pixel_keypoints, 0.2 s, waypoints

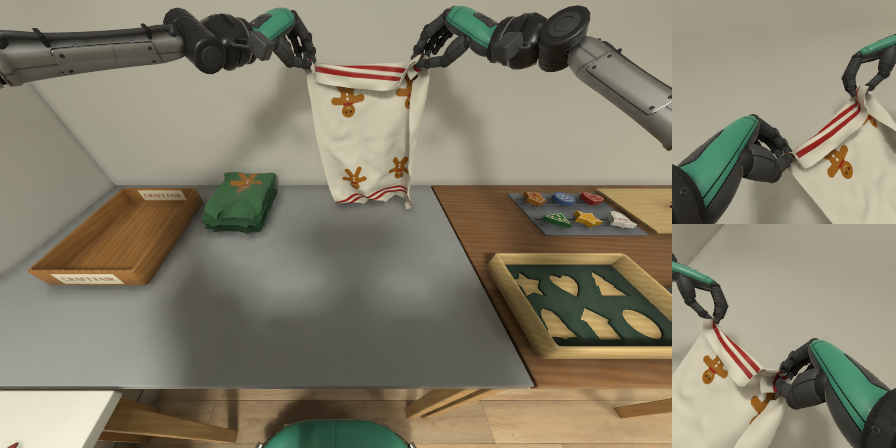R 177 -341 468, -48 5 87, -40 -90 -18, 0, tips 16 44 121, 21 59 125, 4 58 124, -13 54 122, -28 56 109. L -59 -339 470, 46 5 89, -37 92 14, 0, tips 16 -46 121, 20 -57 125, 5 -55 123, -13 -52 122, -28 -54 109. Base. Head 0 36. Camera 482, 0 -72 -70

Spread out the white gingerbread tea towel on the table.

R635184489578266490575251490t501509496i500490497m500497499r500500500l500500500 L418186488460271491465252489t502485493i500513495m500502499l500500500 B500500500
